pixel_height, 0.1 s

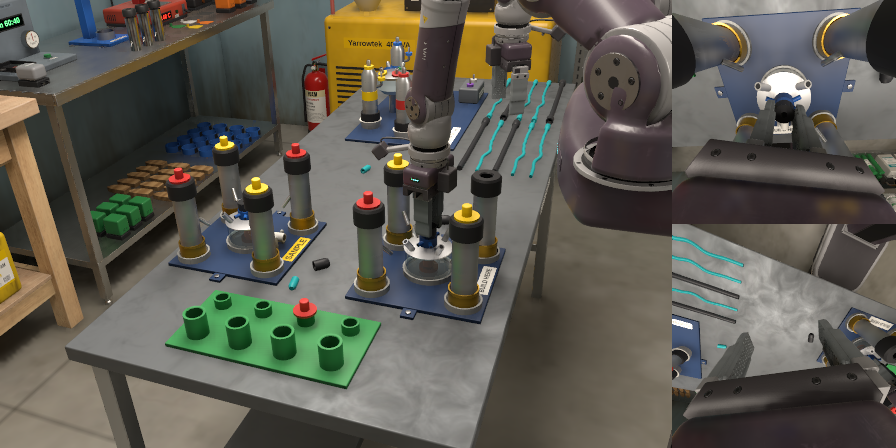R 323 450 1296, 0 100 0, 13 0 -99, 92. L 130 575 1020, 0 100 0, 58 0 81, 27. Base. Camera 681, -3 48 87, 100 6 0

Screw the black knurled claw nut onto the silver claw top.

R506099231 L428224105500515501515 B500500500
